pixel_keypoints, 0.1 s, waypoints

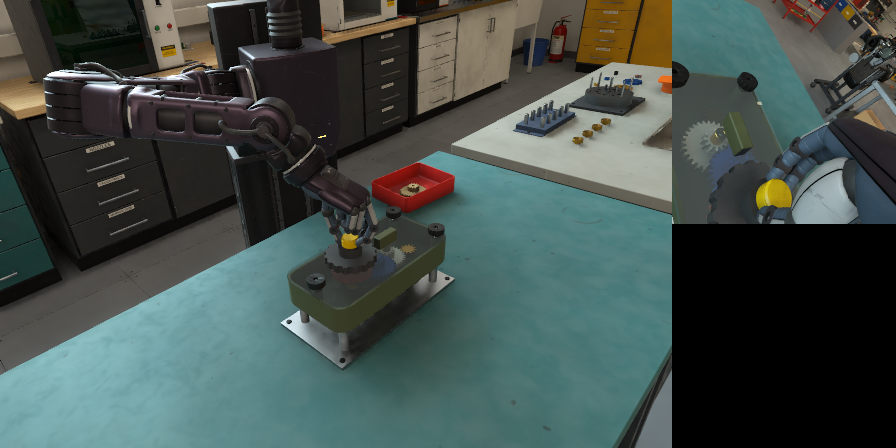R 20 19 709, 6 86 50, 98 5 -21, 17, tips 13 24 104, 21 53 105, 6 54 105, -8 36 47, -19 35 42. Camera 518, -6 -86 -51

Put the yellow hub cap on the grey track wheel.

R508406501505517498521518502t500499500i500501500m500501500r500499499l500500500
